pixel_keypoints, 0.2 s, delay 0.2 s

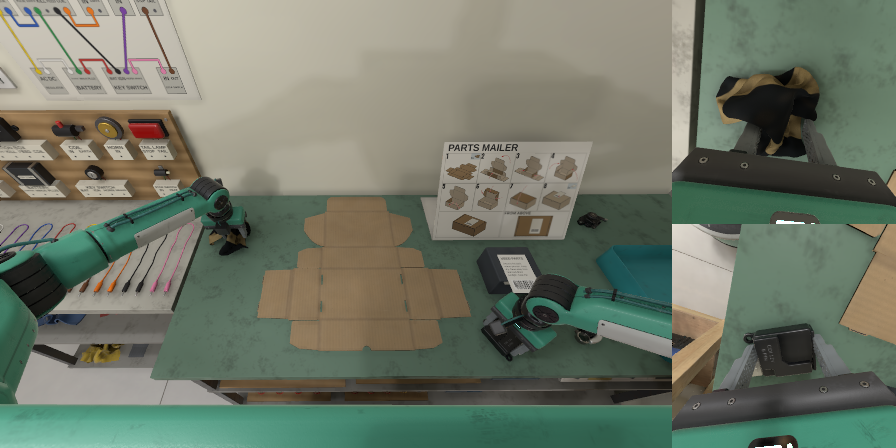R 405 272 698, 0 64 77, -51 -67 55, 71. L -316 31 892, -1 50 87, 100 -4 4, 49. Base. Head 0 50. Camera 738, 0 -64 -77

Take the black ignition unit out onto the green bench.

R689637500683695493646636507 L386483500 B500500500
